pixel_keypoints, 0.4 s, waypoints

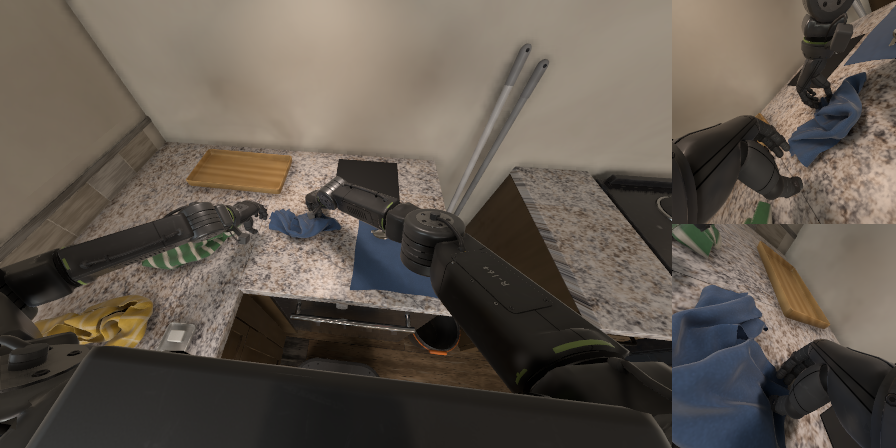R -73 -40 784, -1 57 82, -60 -66 45, 23, tips 12 22 105, 18 57 105, 3 57 105, -10 56 102, -23 58 92. L -227 0 662, 5 46 89, -34 84 -42, 35, tips 12 -16 104, 18 -63 105, 4 -63 106, -11 -63 102, -23 -65 92. Base. Head 6 54. Camera 1541, 0 -58 -81

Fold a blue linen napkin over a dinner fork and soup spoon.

R476447504480485511477480498t504534485i499481493m500489496r500494500l500494500 L406465501417512498428485504t500499500i500500500m500500500r500500500l500500500 B500500500
